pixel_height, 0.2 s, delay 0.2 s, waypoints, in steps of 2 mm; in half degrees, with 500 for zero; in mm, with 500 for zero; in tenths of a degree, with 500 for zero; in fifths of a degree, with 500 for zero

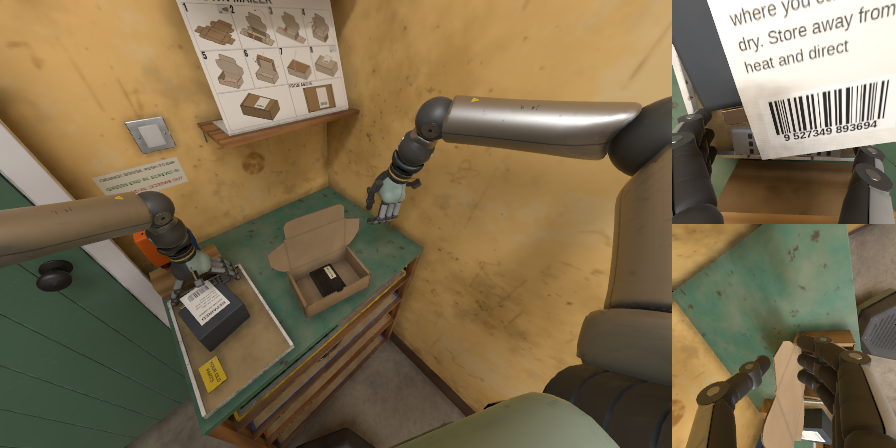R 114 417 533, -27 94 21, 37 31 -88, 30, tips 0 -25 145, 23 23 147, 0 23 147, -23 22 147. L -389 590 386, 2 100 2, -80 3 -59, 126, tips 0 87 138, 23 -84 140, 0 -85 140, -23 -85 140. Base. Head -16 41. Camera 1466, 0 66 75, 100 0 0

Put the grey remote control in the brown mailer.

R373211524t500500500i500500500m500500500r500500500 L207286437t500500500i500500500m500500500r500500500 B500500499
